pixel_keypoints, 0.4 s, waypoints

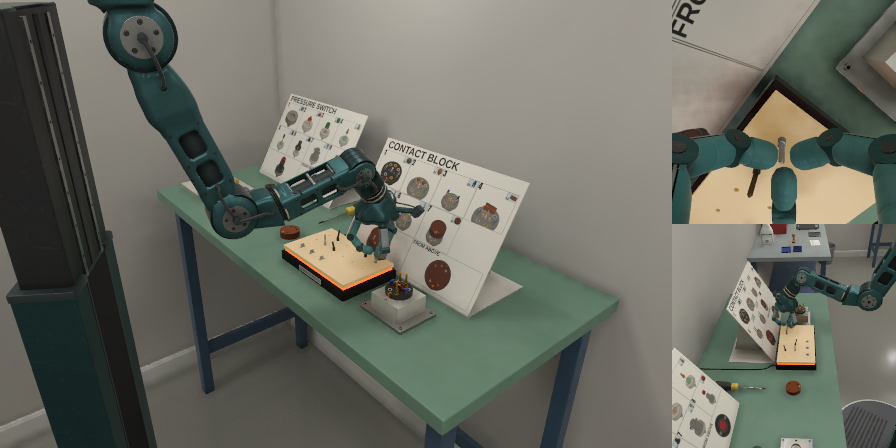R 91 72 1210, 1 90 43, -70 31 -65, 11, tips 0 -14 137, 12 7 136, -12 7 136. Base. Camera 650, -1 -90 -43

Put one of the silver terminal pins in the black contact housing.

R540477502543543504533552500t500500499i499499499m501499499 B500500500
